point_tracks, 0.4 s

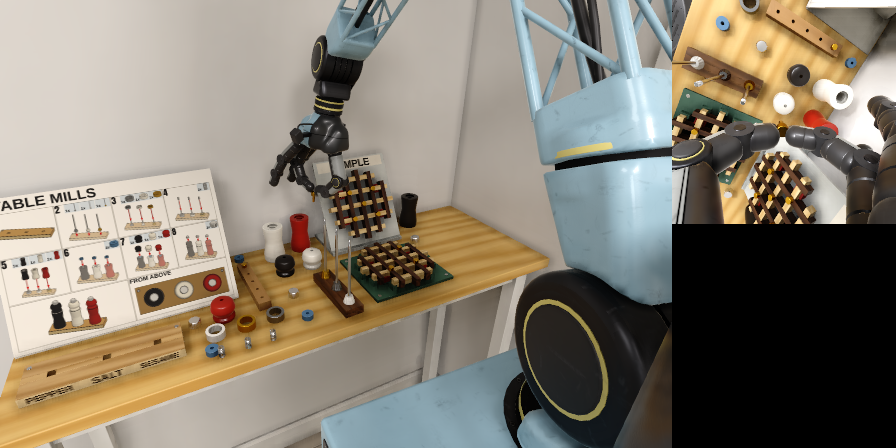R -51 -74 884, -19 88 44, -77 -41 48, 5, tips 0 -17 158, 30 94 176, 0 12 160, -30 95 176. Base. Camera 547, -1 -90 -44
0: (321.8, 138.5, 0.831)
1: (316.6, 192.4, 0.878)
2: (308.4, 188.3, 0.890)
3: (0.000, -0.017, 0.158)
4: (0.030, 0.094, 0.176)
5: (0.000, 0.012, 0.160)
6: (-0.030, 0.095, 0.176)
base: (0.000, 0.000, 0.000)

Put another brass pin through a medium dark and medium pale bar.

0: (355.6, 135.7, 0.856)
1: (350.7, 189.1, 0.897)
2: (342.1, 187.5, 0.898)
3: (0.000, -0.012, 0.156)
5: (0.000, 0.003, 0.156)
